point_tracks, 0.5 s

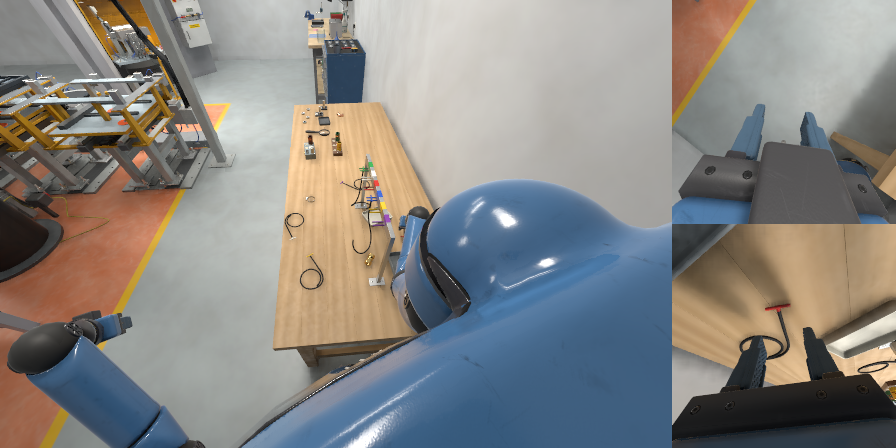R 330 20 1048, 10 22 97, -98 -16 14, 47. L -567 264 569, -39 27 88, 85 -27 46, 47. Base. Head -38 50. Camera 880, 0 -64 -77
0: (411.5, 221.4, 0.932)
1: (412.8, 228.4, 1.044)
2: (398.3, 226.0, 1.053)
10: (83.7, 335.0, 0.463)
11: (128.5, 320.7, 0.584)
12: (94.2, 333.4, 0.553)
base: (0.000, 0.000, 0.000)
head: (-0.662, 0.874)

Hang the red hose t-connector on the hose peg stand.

0: (411.2, 223.0, 0.939)
1: (412.6, 229.7, 1.051)
2: (398.1, 227.3, 1.060)
10: (83.5, 335.2, 0.463)
11: (128.5, 320.9, 0.583)
12: (94.0, 333.6, 0.553)
